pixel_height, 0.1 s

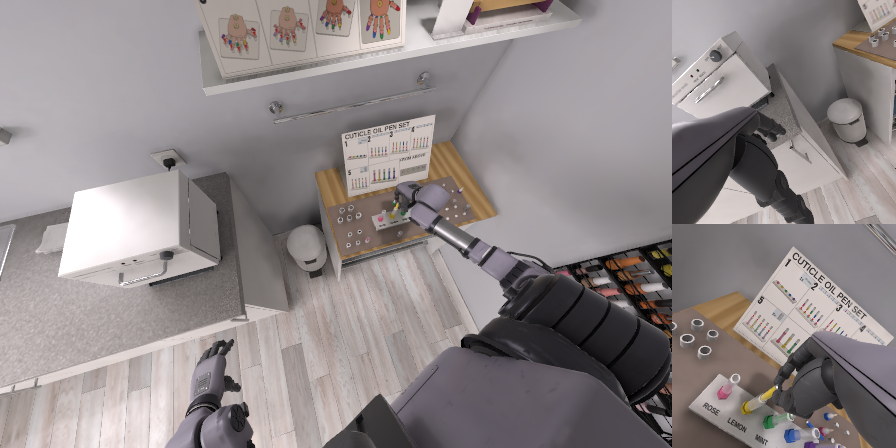R 259 802 448, 0 100 0, -29 0 96, 0, tips 15 36 124, 21 55 126, 5 45 62, -12 43 56, -28 40 51. L -290 731 -113, 0 100 0, 41 0 -91, 96, tips 15 12 123, 26 -105 124, 5 -106 125, -16 -106 122, -40 -102 103. Base. Camera 960, 0 92 40, 100 0 0

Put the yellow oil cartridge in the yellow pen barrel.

R398201153500500500501t503510497i499489495m500500500r500500500l500500500 L231364230t500500500
